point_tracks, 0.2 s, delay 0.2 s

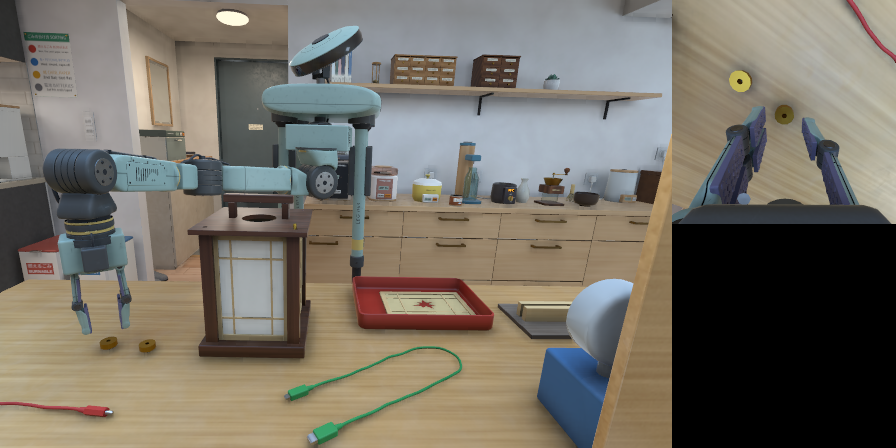R -390 159 577, -2 97 24, -82 12 -57, 40. Base. Camera 1159, 3 -97 -24
0: (93.5, 249.2, 0.548)
1: (124.8, 311.9, 0.594)
2: (82.1, 321.9, 0.560)
base: (0.000, 0.000, 0.000)

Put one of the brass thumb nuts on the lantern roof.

0: (94.4, 251.8, 0.549)
1: (123.1, 314.8, 0.593)
2: (84.7, 323.6, 0.562)
